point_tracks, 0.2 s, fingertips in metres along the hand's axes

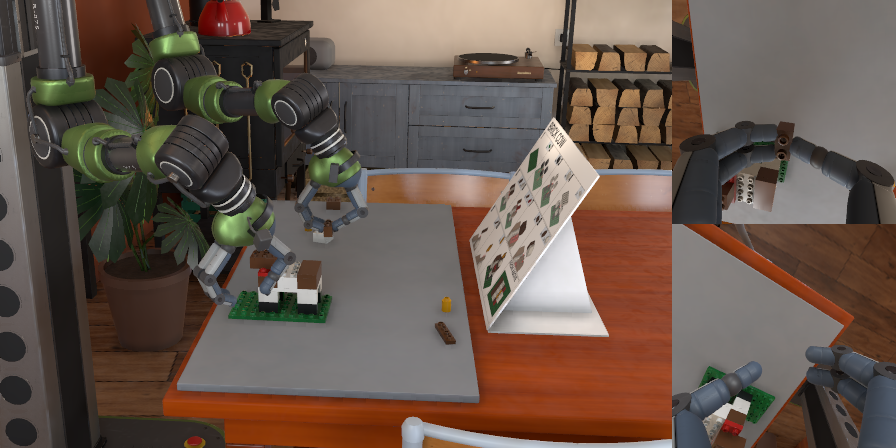R -127 107 1214, 0 95 33, -86 16 -48, 42, tips 0 -30 129, 12 29 131, -12 29 130. L -14 12 1501, -11 94 33, 99 12 -1, 9, tips 0 13 128, 12 -13 130, -12 -13 130. Base. Camera 610, 0 -95 -33
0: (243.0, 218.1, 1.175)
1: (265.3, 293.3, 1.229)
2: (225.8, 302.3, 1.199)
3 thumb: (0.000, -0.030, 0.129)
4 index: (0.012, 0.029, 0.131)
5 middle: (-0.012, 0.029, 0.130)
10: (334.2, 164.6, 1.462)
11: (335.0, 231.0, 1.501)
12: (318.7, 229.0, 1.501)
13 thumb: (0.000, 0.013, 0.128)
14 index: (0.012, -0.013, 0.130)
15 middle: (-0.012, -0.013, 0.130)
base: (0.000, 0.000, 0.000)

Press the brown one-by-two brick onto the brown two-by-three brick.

0: (242.8, 217.9, 1.175)
1: (265.0, 293.2, 1.229)
2: (225.9, 302.1, 1.200)
4 index: (0.012, 0.028, 0.131)
5 middle: (-0.012, 0.028, 0.130)
10: (302.4, 164.8, 1.393)
11: (301.2, 234.1, 1.432)
12: (289.5, 232.5, 1.433)
13 thumb: (0.000, -0.004, 0.116)
14 index: (0.012, 0.002, 0.122)
15 middle: (-0.012, 0.002, 0.122)
